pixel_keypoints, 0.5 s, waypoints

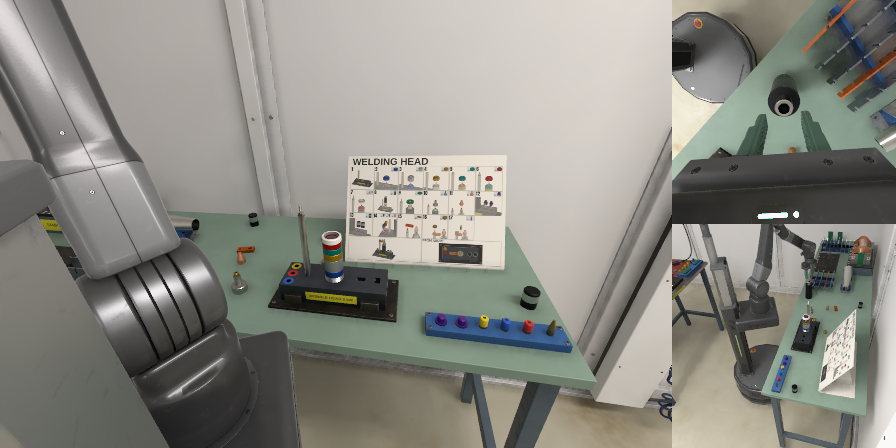R -450 18 698, 7 88 47, -62 -33 71, 42. Base. Camera 504, -6 -88 -46

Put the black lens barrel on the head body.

R293472539314548537309533535 B500500500
